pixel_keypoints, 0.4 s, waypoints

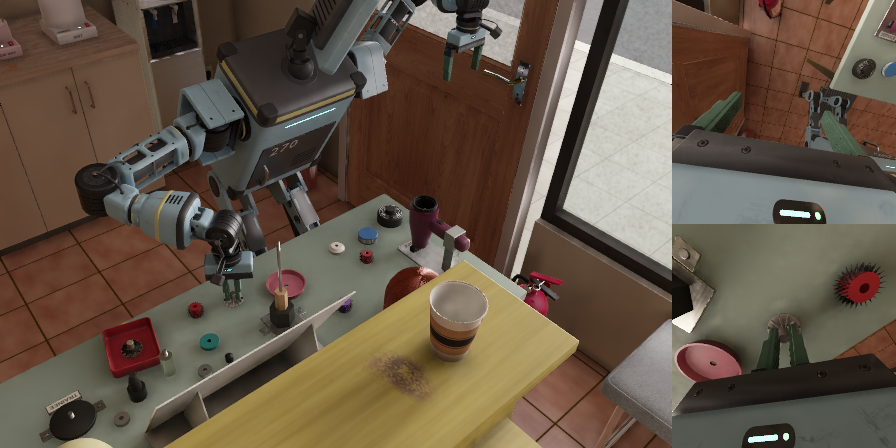R -254 174 1488, -2 77 63, -100 5 -8, 14. L 358 -439 1726, -2 78 63, -77 39 -50, 110. Base. Camera 1900, 2 -78 -63

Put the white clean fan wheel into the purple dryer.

R390528479400583480391584481 L629209500 B500500500
